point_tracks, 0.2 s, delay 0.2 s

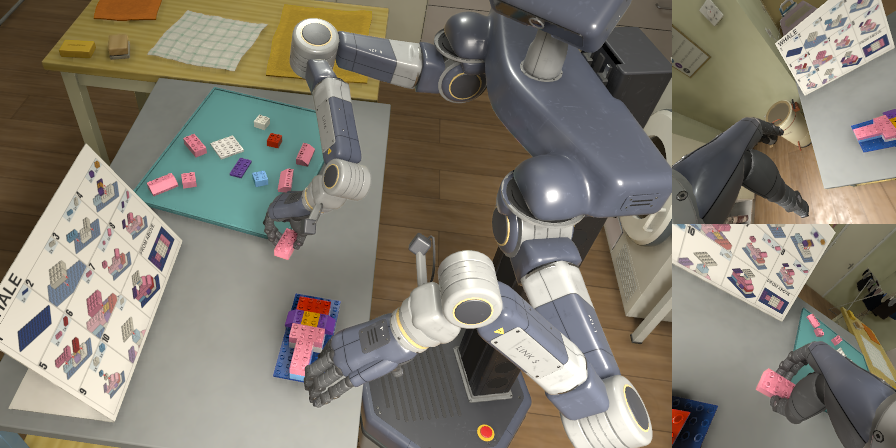R -102 34 1235, -5 67 74, -92 -32 23, 26, tips 15 25 124, 24 65 126, 6 66 125, -10 43 56, -22 42 51. L 27 209 830, -5 67 74, 99 -7 12, 96, tips 15 12 123, 21 -106 124, 4 -106 125, -13 -107 122, -28 -104 102. Base. Camera 1034, 5 -67 -74
0: (284.7, 198.7, 1.146)
1: (295.5, 243.1, 1.230)
2: (275.4, 235.8, 1.240)
3: (0.015, 0.025, 0.124)
4: (0.024, 0.065, 0.126)
5: (0.006, 0.066, 0.125)
6: (-0.010, 0.043, 0.056)
7: (-0.022, 0.042, 0.051)
10: (361.3, 327.0, 0.740)
11: (395.4, 369.4, 0.837)
12: (312.8, 377.9, 0.822)
13: (0.015, 0.012, 0.123)
14: (0.021, -0.106, 0.124)
15: (0.004, -0.106, 0.125)
16: (-0.013, -0.107, 0.122)
17: (-0.028, -0.104, 0.102)
base: (0.000, 0.000, 0.000)

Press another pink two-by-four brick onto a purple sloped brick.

0: (301.7, 236.8, 1.080)
1: (309.0, 279.1, 1.167)
2: (293.7, 275.0, 1.171)
3: (0.018, 0.050, 0.116)
4: (0.021, 0.051, 0.121)
5: (0.005, 0.054, 0.121)
10: (361.3, 326.9, 0.740)
11: (395.4, 369.3, 0.837)
12: (312.8, 377.7, 0.822)
